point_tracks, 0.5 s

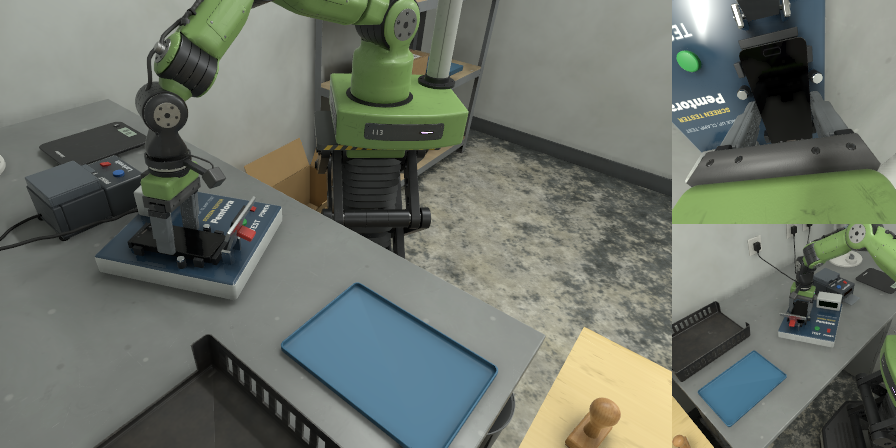R -274 17 792, -7 85 52, -24 50 -84, 70. Camera 568, 4 -80 -60
0: (169.3, 170.2, 0.729)
1: (190.9, 220.2, 0.830)
2: (163.5, 246.9, 0.754)

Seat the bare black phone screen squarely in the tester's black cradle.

0: (167.1, 174.4, 0.723)
1: (191.1, 220.1, 0.828)
2: (165.7, 249.4, 0.760)
